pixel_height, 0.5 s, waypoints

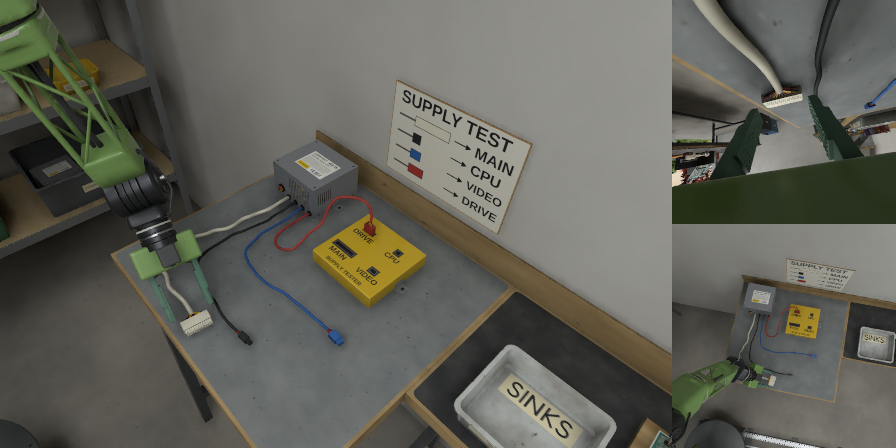R -255 696 487, 38 75 -55, 82 0 57, 61. Base. Camera 727, 1 69 72, 100 -2 0

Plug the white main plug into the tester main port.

R194318011500500500500 B500500500
